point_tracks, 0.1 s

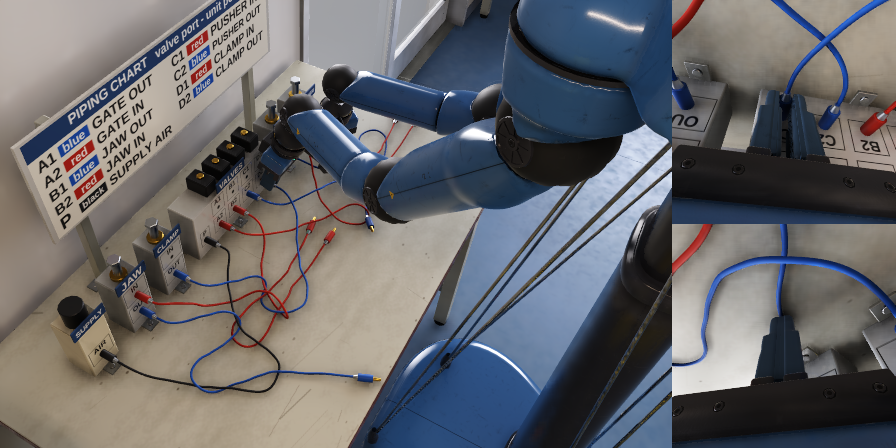R -19 -166 1483, -13 49 86, -90 31 -31, 0. L -137 -91 1370, -34 48 81, -49 64 -59, 12. Base. Camera 1030, 4 -65 -76
0: (333.4, 115.9, 1.380)
1: (330.7, 148.4, 1.486)
2: (322.7, 150.8, 1.480)
10: (285.1, 146.2, 1.273)
11: (265.1, 183.9, 1.361)
12: (273.4, 174.8, 1.379)
base: (0.000, 0.000, 0.000)

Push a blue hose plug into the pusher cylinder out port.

0: (332.7, 116.7, 1.383)
1: (329.9, 149.0, 1.489)
2: (322.0, 151.5, 1.483)
10: (280.8, 141.9, 1.272)
11: (259.6, 177.6, 1.362)
12: (266.7, 169.9, 1.377)
